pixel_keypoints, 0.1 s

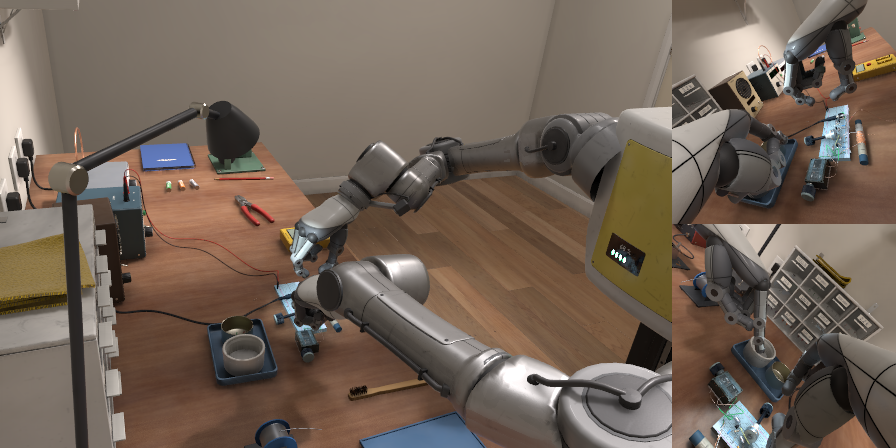R -42 91 1037, -23 89 38, -78 7 -63, 12, tips 16 31 122, 18 70 124, 7 47 80, -11 43 71. L -26 171 922, -12 74 66, 78 48 -40, 0, tips 27 -85 102, 31 -114 134, 6 -43 70, -11 -41 64. Camera 652, 7 -89 -44

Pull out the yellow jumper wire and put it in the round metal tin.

R491491499484576500467581497t500499500i500500500m500500500r501500500 L490583509487662509477651509t500499500i501496498m501500499r500500501
